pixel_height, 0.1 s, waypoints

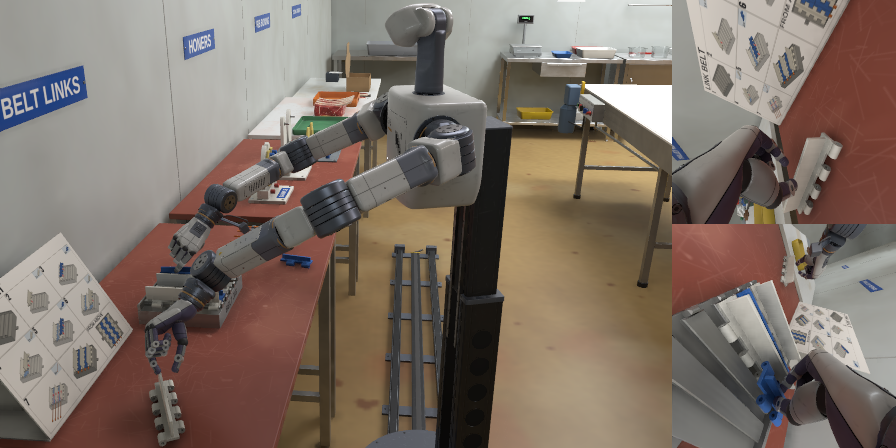R -433 755 1640, -56 83 5, -12 -3 -99, 0, tips 15 39 124, 16 57 125, 6 44 66, -10 42 58, -22 41 53. L -355 767 1168, 10 79 -61, 98 1 17, 10, tips 15 -29 124, 15 -64 126, 6 -43 74, -10 -40 66, -21 -39 60. Base. Camera 848, 0 36 93, 100 0 0

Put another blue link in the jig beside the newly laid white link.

R178266093500500500501t500504499i500496499m500500501r500500501l500500501 L162380077499479499499t500499500i500500500m500500500r500500500l500500499 B500500500
